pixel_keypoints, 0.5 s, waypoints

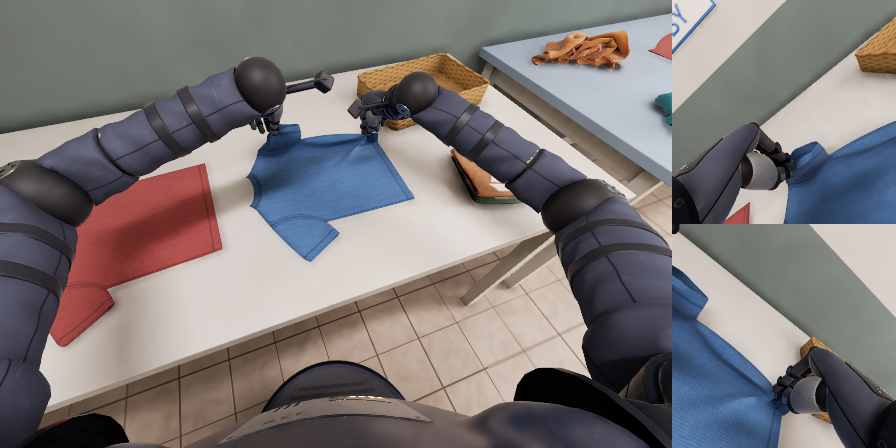R 79 -236 678, -7 39 92, -31 -89 35, 0, tips 15 42 125, 22 49 125, 6 51 127, -13 47 121, -27 49 110. L -138 -215 598, -7 39 92, 31 89 -35, 0, tips 13 -41 125, 21 -50 125, 4 -51 126, -12 -47 122, -28 -49 109. Base. Head -5 55. Camera 463, 0 -57 -82

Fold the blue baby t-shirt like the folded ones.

R542303491532366495530356494t505535481i496481490m499486493r500500500l500500500 L431295477441369483439358483t507464481i497520490m501511494r500499500l500500500 B500500500 E500500
